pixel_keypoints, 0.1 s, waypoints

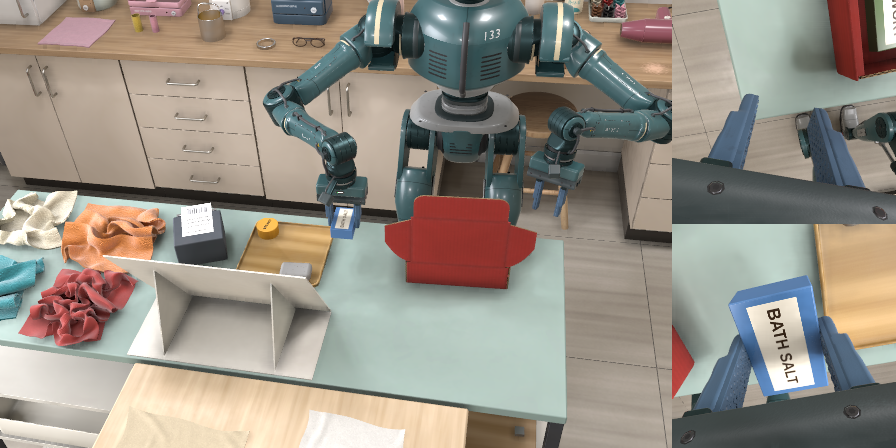R 19 -7 1755, 6 75 66, -98 -8 17, 51. L 486 -39 1719, -5 85 53, -82 -33 46, 41. Base. Camera 1273, -6 -75 -66

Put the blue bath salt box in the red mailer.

R520433499535494499509491498 L718404500696467500721480500 B500500500
